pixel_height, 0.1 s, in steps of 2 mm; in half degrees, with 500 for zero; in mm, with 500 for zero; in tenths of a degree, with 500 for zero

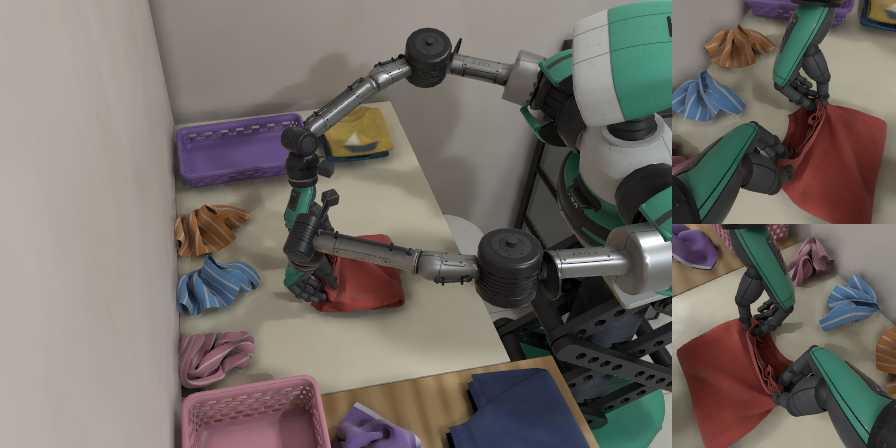R -18 963 948, 58 82 2, -64 47 -61, 0, tips 16 36 126, 20 53 126, 4 51 126, -13 47 122, -28 49 109. L -12 962 827, 56 83 3, 71 -46 -53, 0, tips 16 -40 123, 21 -56 125, 4 -55 125, -13 -51 121, -27 -53 109. Base. Camera 1772, 0 69 72, 100 0 0

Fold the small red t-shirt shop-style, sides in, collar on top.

R324241403500500500499t502523491i500488495m501493497l500500500 L327284404500500499499t501487495i500508497m500503499r500499500l500500500 B500500500
